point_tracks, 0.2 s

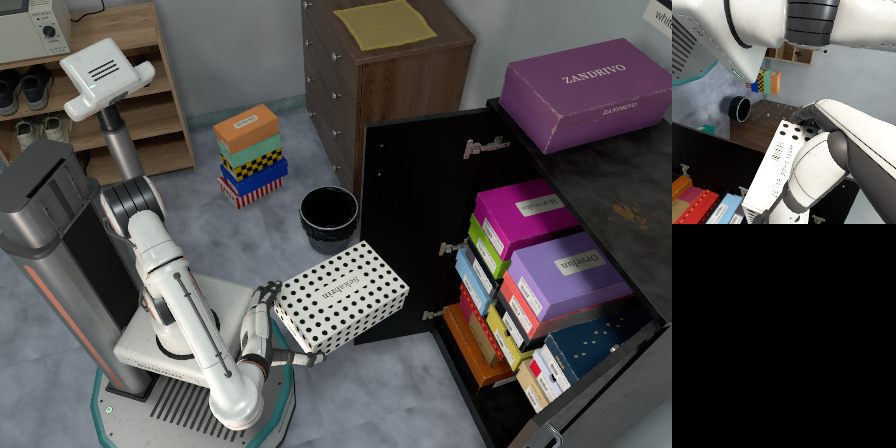R -89 236 1218, 69 -8 72, -60 -61 51, 136, tips 22 -25 169, 30 159 170, 6 158 172, -17 164 163, -40 150 144. Base. Camera 1870, 0 -64 -77
0: (254.6, 337.5, 1.132)
1: (316.1, 350.4, 1.177)
2: (278.0, 301.9, 1.258)
3: (0.022, -0.025, 0.169)
4: (0.030, 0.159, 0.170)
5: (0.006, 0.158, 0.172)
6: (-0.017, 0.164, 0.163)
7: (-0.040, 0.150, 0.144)
base: (0.000, 0.000, 0.000)

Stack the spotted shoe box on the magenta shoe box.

0: (272.3, 320.7, 1.136)
1: (333.3, 336.0, 1.175)
2: (297.0, 286.8, 1.259)
3: (0.016, 0.006, 0.175)
4: (0.030, 0.139, 0.176)
5: (0.006, 0.148, 0.174)
6: (-0.015, 0.153, 0.167)
7: (-0.040, 0.152, 0.143)
base: (0.000, 0.000, -0.001)
